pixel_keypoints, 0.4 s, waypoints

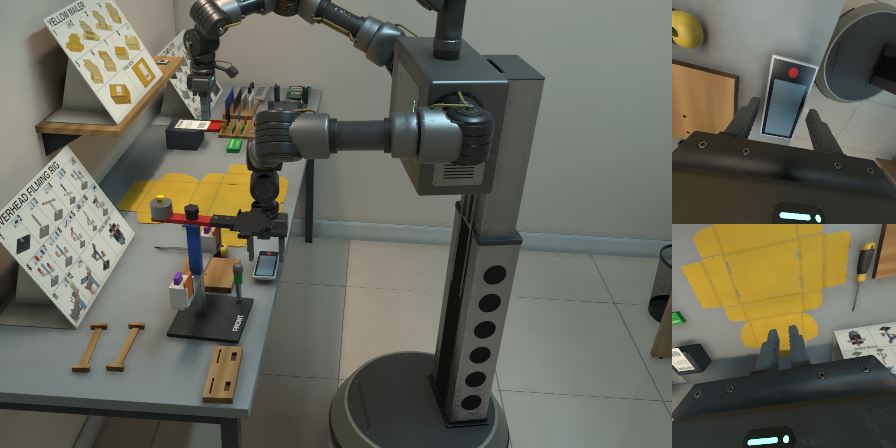R -365 -307 1904, -3 87 50, 0 50 -87, 15. L -180 84 1750, -3 87 50, 100 5 -1, 66. Base. Camera 1002, 4 -86 -50

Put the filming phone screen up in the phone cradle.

R368274500 L430495505446557505413553505 B500500500
